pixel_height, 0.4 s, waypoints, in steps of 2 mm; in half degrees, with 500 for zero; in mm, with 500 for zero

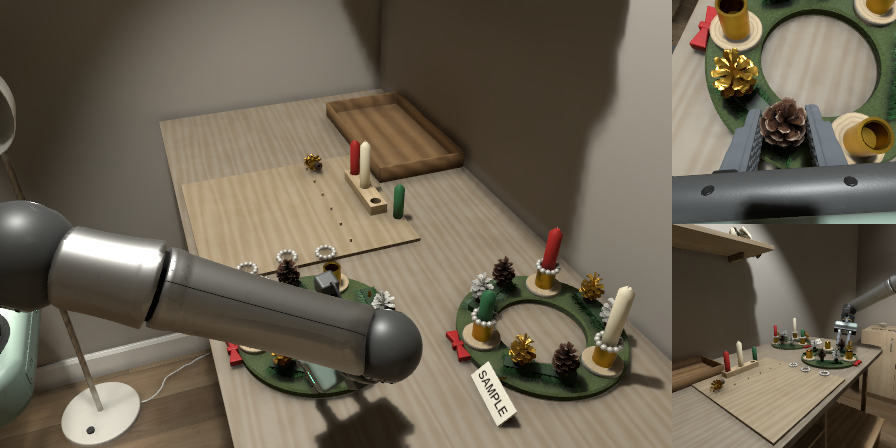R -27 627 575, -33 73 61, 80 -13 59, 34. Camera 1572, -1 57 82, 100 1 0

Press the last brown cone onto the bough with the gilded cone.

R322356472500499500510
